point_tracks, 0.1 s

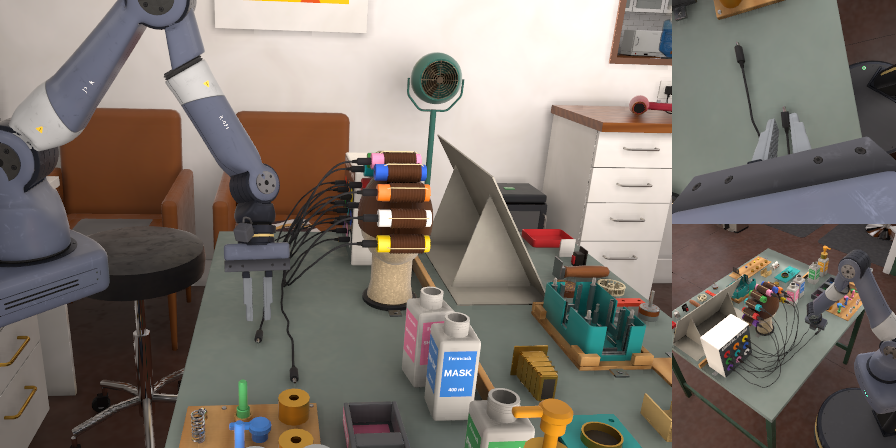R -134 155 1073, 4 100 -7, -98 2 -18, 19. Base. Camera 545, 4 -95 -32
0: (255.3, 243.0, 1.081)
1: (268.7, 311.9, 1.076)
2: (245.9, 313.0, 1.069)
base: (0.000, 0.000, 0.000)

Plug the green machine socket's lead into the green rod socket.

0: (259.1, 254.4, 1.088)
1: (269.4, 323.5, 1.080)
2: (246.7, 323.5, 1.078)
